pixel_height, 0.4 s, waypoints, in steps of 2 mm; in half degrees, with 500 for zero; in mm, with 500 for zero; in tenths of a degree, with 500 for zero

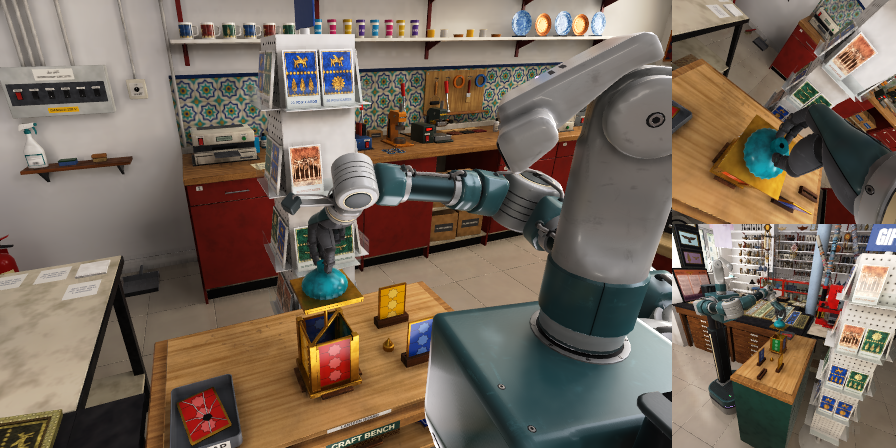R -31 381 684, -1 100 0, -41 -1 91, 20, tips 15 28 124, 24 64 125, 6 63 125, -10 43 56, -22 42 51. Base. Camera 1482, -1 40 92, 100 2 0

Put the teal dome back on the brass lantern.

R324279530500500502485t500515496i499495499m500492497r500500500l501499501 B500500500
